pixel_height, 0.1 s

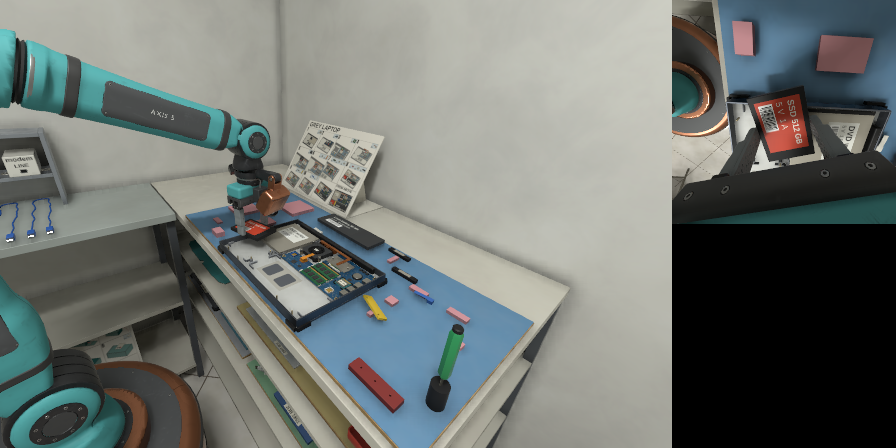R -201 362 725, 0 100 1, 55 0 84, 69. Camera 431, 2 43 90, 100 -5 0

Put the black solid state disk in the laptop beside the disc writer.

R249230065499530499495
